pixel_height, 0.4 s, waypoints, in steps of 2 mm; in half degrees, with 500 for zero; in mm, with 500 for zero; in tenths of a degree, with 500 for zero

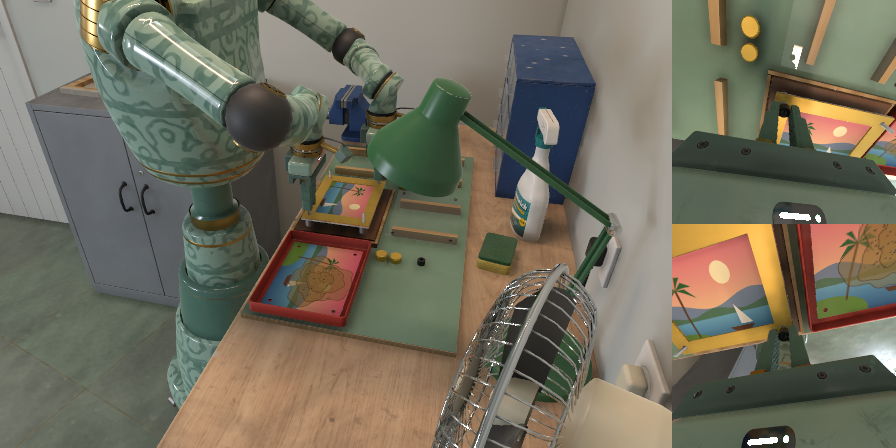R -65 568 936, -2 100 1, -26 1 -97, 15. L 96 569 1071, 0 100 -1, -25 -1 -97, 15. Base. Camera 1534, -1 56 83, 100 1 0

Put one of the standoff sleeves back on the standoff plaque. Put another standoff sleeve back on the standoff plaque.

R308206477500500500494 L378176476500500500494 B500500500
